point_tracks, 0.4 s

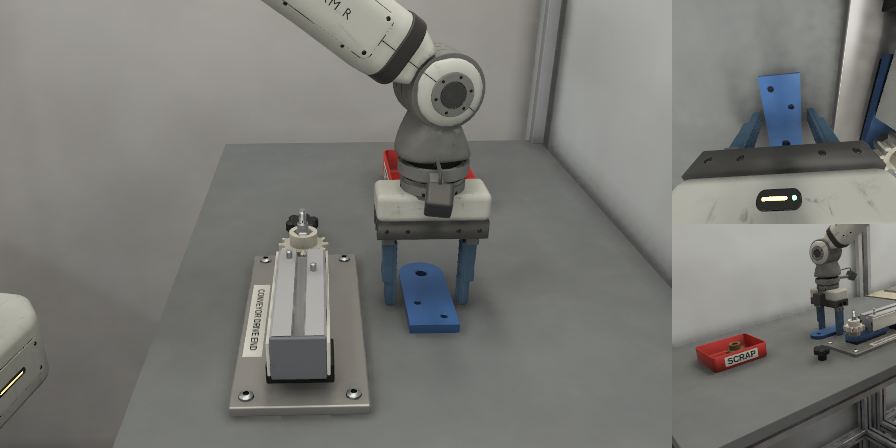R 96 72 734, 1 90 43, -100 1 -1, 66. Camera 397, -1 -90 -43
0: (430.9, 186.3, 0.683)
1: (465.0, 289.4, 0.735)
2: (384.9, 290.7, 0.734)

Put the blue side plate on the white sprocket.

0: (431.4, 187.6, 0.683)
1: (446.9, 290.8, 0.735)
2: (404.2, 291.5, 0.735)
